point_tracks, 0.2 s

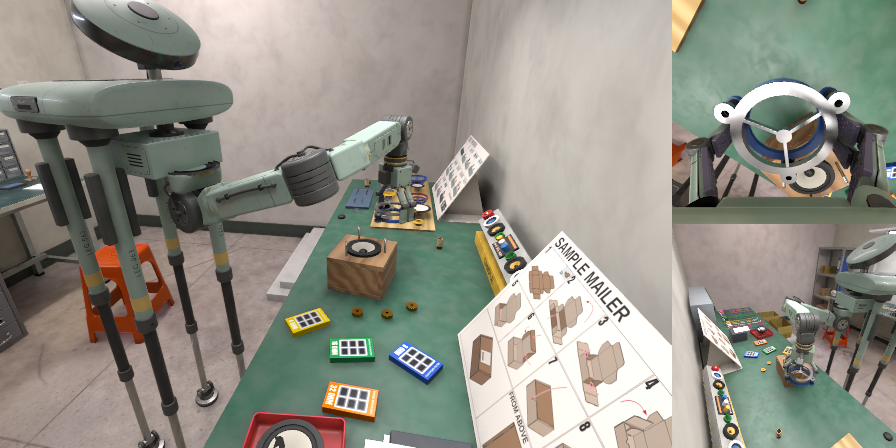R 167 -30 1025, 2 92 40, 52 33 -79, 104. Base. Camera 533, -2 -92 -40
0: (393.8, 173.0, 0.978)
1: (378.7, 206.6, 1.074)
2: (406.1, 219.5, 0.977)
base: (0.000, 0.000, 0.000)

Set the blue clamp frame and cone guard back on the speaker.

0: (391.7, 169.7, 0.962)
1: (377.2, 204.5, 1.055)
2: (403.2, 216.6, 0.964)
